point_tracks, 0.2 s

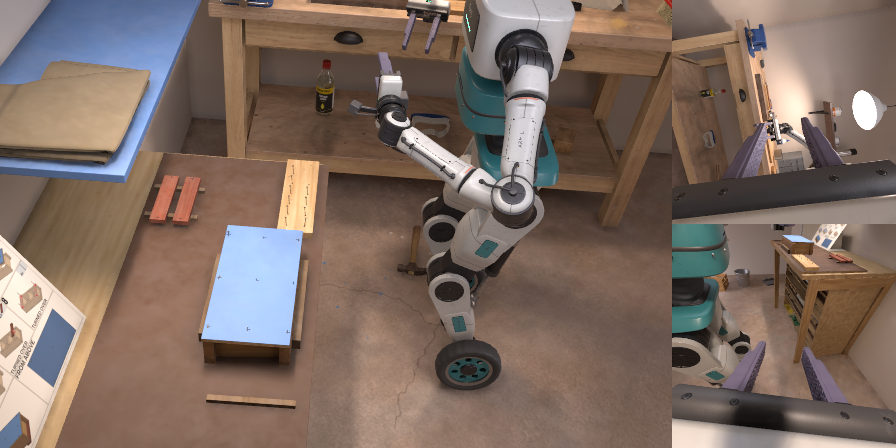R 244 -539 2232, -30 90 -30, -94 -22 27, 60. L 111 -378 1792, -6 -67 74, 6 -75 -66, 57. Base. Camera 1974, 6 -75 -66
0: (425.7, 13.5, 2.268)
1: (427.9, 47.8, 2.221)
2: (402.6, 43.7, 2.243)
10: (386.1, 94.4, 1.703)
11: (382.1, 54.0, 1.767)
12: (378.9, 81.8, 1.818)
base: (0.000, 0.000, 0.000)

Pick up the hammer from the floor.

0: (422.1, 21.9, 2.283)
1: (430.2, 58.2, 2.250)
2: (404.4, 56.5, 2.265)
10: (386.0, 94.4, 1.703)
11: (382.1, 54.0, 1.767)
12: (378.9, 81.8, 1.818)
